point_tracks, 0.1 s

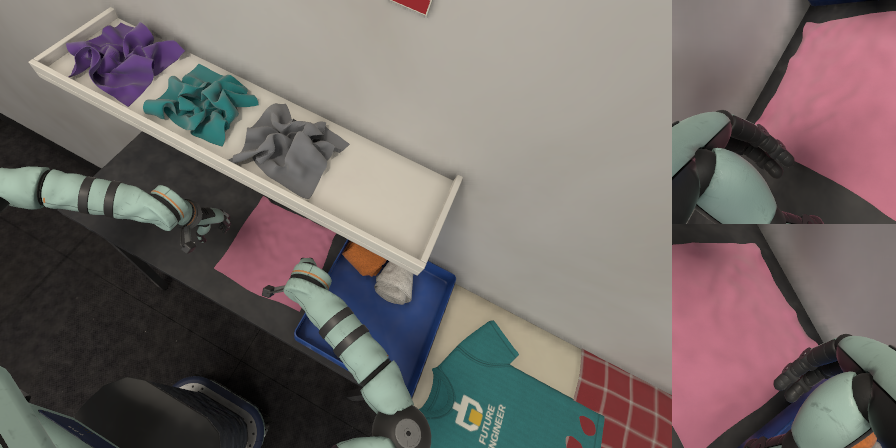R -80 144 875, -14 59 79, 11 -79 61, 43, tips 12 12 105, 18 67 105, 3 67 105. L -308 26 904, -24 54 81, -70 48 -53, 43, tips 12 -11 104, 18 -67 105, 3 -67 105. Base. Camera 1776, 12 -45 -89
0: (305.8, 256.5, 0.780)
1: (299.9, 293.9, 0.856)
2: (304.2, 271.0, 0.894)
3: (0.012, 0.012, 0.105)
4: (0.018, 0.067, 0.105)
5: (0.003, 0.067, 0.105)
10: (210.7, 205.6, 0.807)
11: (201.4, 239.6, 0.887)
12: (223.3, 227.1, 0.921)
13: (0.012, -0.011, 0.104)
14: (0.018, -0.067, 0.105)
15: (0.003, -0.067, 0.105)
base: (0.000, 0.000, 0.000)

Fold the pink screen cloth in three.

0: (304.7, 260.7, 0.787)
1: (298.4, 296.2, 0.865)
2: (303.5, 273.9, 0.902)
3: (0.012, 0.013, 0.105)
4: (0.018, 0.065, 0.105)
5: (0.003, 0.065, 0.105)
10: (210.9, 211.2, 0.813)
11: (203.0, 244.4, 0.895)
12: (224.3, 230.9, 0.928)
13: (0.013, -0.012, 0.104)
